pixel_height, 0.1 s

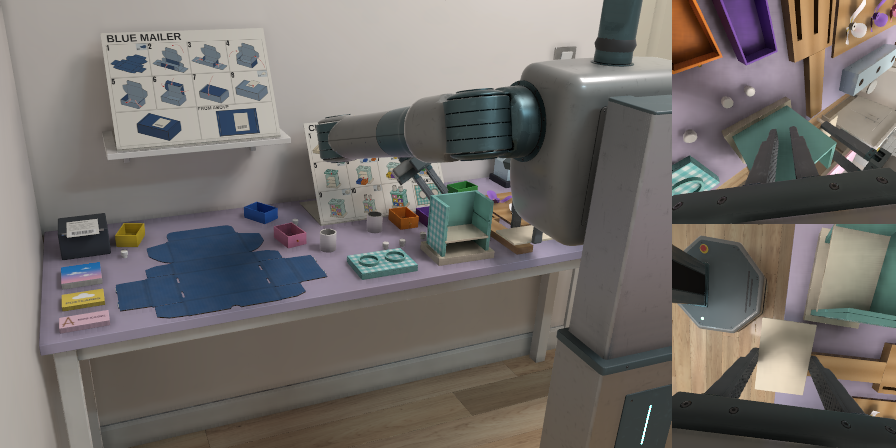R 494 680 1554, 0 100 1, -33 -1 94, 83. L 306 656 1654, 60 73 -33, 80 -54 27, 20. Base. Camera 762, 1 39 92, 100 -1 0

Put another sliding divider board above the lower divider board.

R518233095499501500490 L446206106500500500500 B500500500
